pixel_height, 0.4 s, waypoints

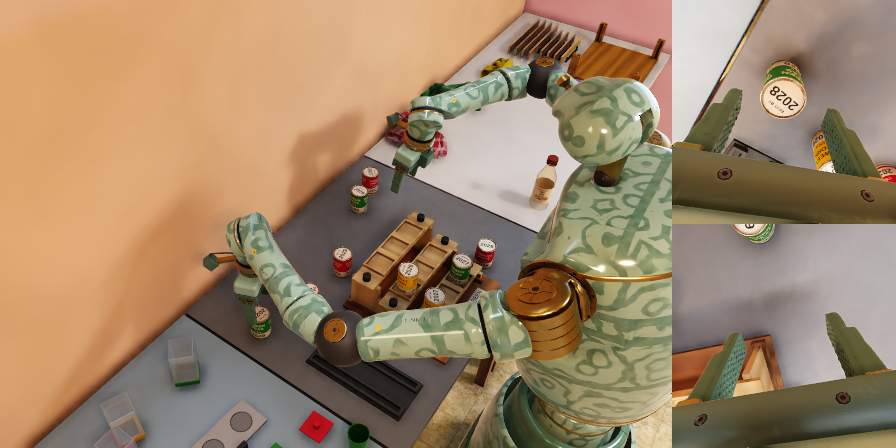R 186 989 1184, -14 99 9, 58 1 81, 73. L -150 1043 828, 0 100 0, 23 0 97, 73. Base. Camera 1142, 1 70 72, 100 -2 0

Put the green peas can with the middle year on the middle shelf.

R392175128504500504500 L257303099500500500500 B500500500
